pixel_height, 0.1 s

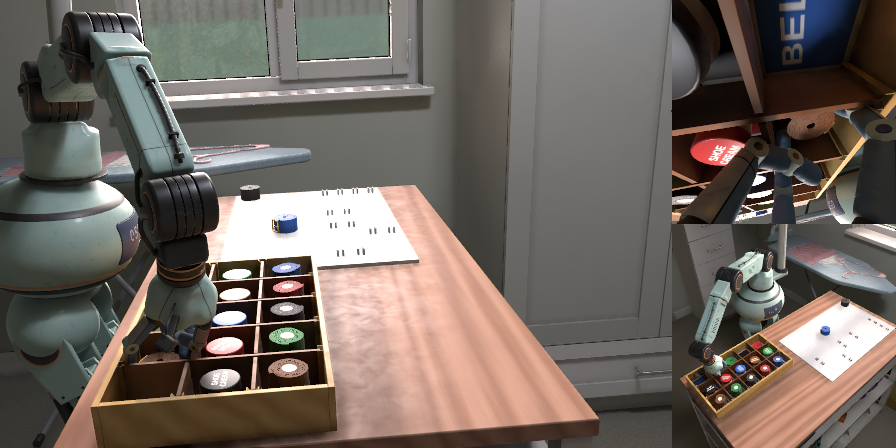R -232 438 809, -16 94 30, -84 -29 45, 52, tips 0 28 103, 57 33 146, -7 3 146. Base. Camera 475, -1 30 95, 100 4 0

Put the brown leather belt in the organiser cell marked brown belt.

R181350046500500500509t500500499i507503500m493504500 B500500500
